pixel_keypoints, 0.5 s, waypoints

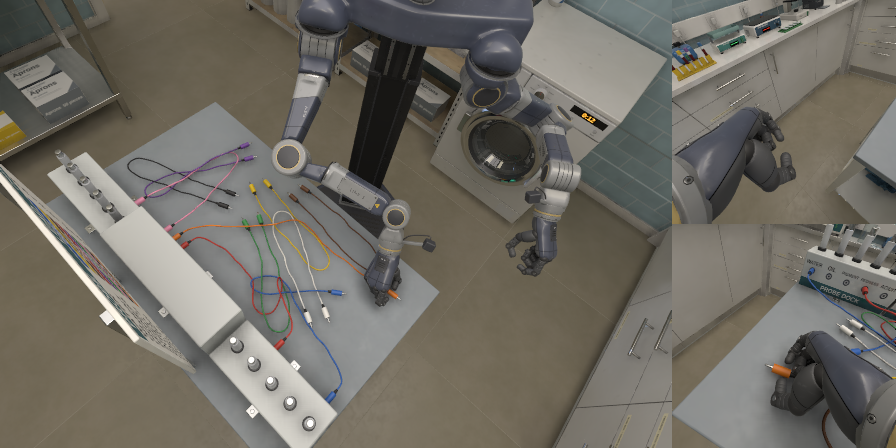R 149 195 1036, 25 66 71, -59 68 -43, 14, tips 17 27 106, 17 67 107, 7 44 74, -10 41 66, -21 39 59. L 452 98 968, -48 55 68, -38 -83 40, 9, tips 17 -30 106, 18 -65 108, 7 -43 74, -10 -40 66, -21 -39 60. Base. Camera 982, 10 -47 -88

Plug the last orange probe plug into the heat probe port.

R546567501555600500551610504t500505501i501491501m500500500l500500500 L716519500671547501679565498t500500500i500500500m500500500r500500500l500500500 B500500500
